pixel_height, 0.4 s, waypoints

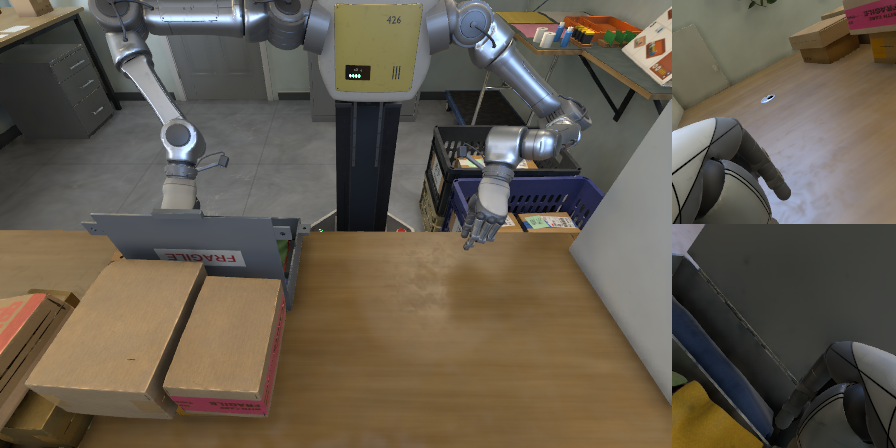R -344 577 546, -17 98 -12, 12 -10 -99, 9, tips 16 33 134, 17 68 135, 7 47 80, -11 43 72. L 302 588 562, -23 96 -13, 15 16 98, 16, tips 15 -28 134, 16 -73 136, 7 -47 80, -11 -43 72. Base. Camera 682, -1 69 72, 100 1 0

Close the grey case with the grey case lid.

R188223144507497501501t500500500i500501500m500500499r500500500 L466238094500500500501t500500500i500500500m500500500r500500499 B500500500
